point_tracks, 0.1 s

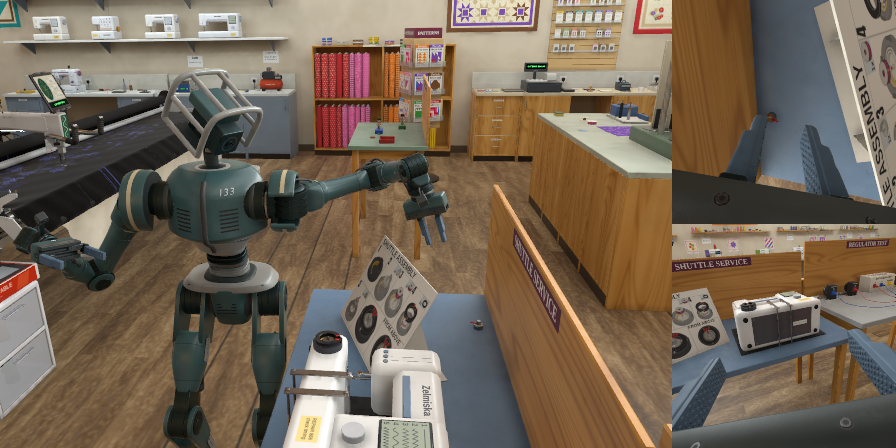R -641 90 1388, 87 22 -44, -48 13 -87, 110. L 272 40 1507, 32 92 22, -88 20 43, 32. Base. Camera 894, -2 -94 -34
0: (49.4, 247.4, 1.441)
1: (101.8, 254.2, 1.445)
2: (56.3, 263.9, 1.332)
10: (422.3, 196.6, 1.480)
11: (425.8, 239.4, 1.518)
12: (443.9, 235.8, 1.495)
base: (0.000, 0.000, 0.000)

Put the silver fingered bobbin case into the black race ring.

0: (49.4, 247.4, 1.442)
1: (101.8, 254.3, 1.445)
2: (56.3, 263.9, 1.332)
10: (434.8, 188.9, 1.514)
11: (439.1, 229.6, 1.560)
12: (456.2, 227.0, 1.531)
